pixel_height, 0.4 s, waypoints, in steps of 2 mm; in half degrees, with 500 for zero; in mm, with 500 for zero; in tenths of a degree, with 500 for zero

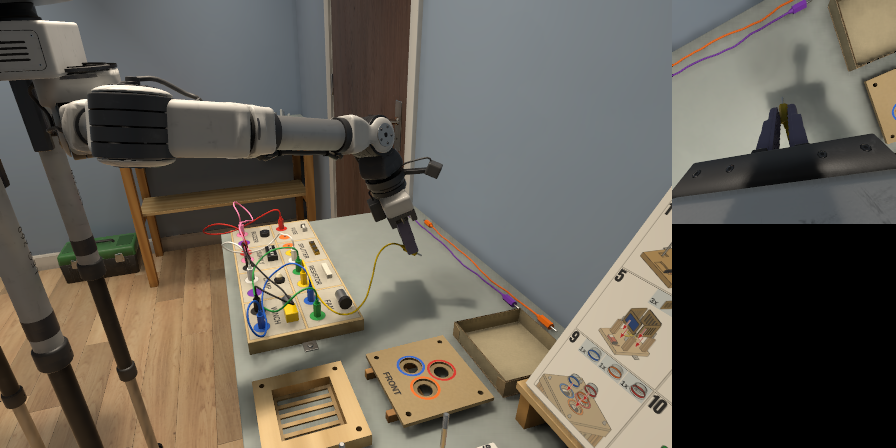R 130 377 702, 35 94 2, 10 -1 -100, 12. Base. Camera 1285, -1 43 90, 100 3 0

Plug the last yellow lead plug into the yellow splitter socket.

R338193493494491550488
